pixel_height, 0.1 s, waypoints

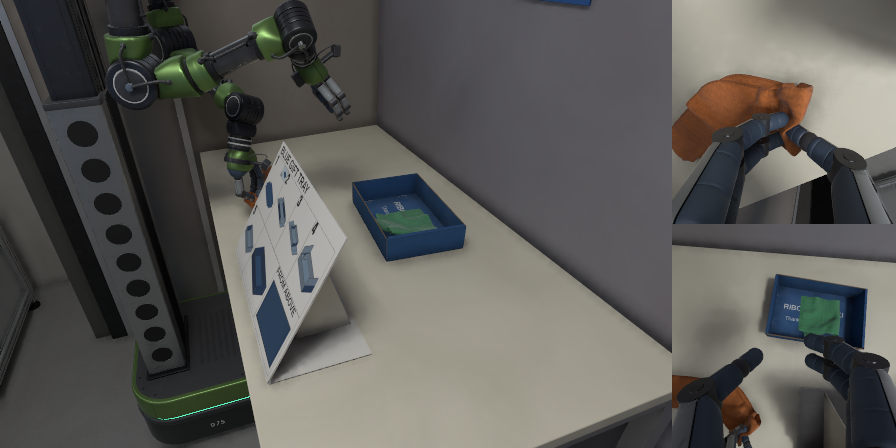R -12 329 1044, 47 87 16, 45 -9 -89, 42, tips 0 -30 145, 12 29 147, -12 29 146. L -246 561 1059, 11 97 22, -46 25 -85, 0, tips 0 10 145, 12 -4 146, -12 -4 146. Base. Camera 625, -2 53 85, 100 4 0

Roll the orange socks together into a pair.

R335109296500499501501t500500500i500500500m500501500 L253193064500500499500t500486493i500511495m500509495 B501499500
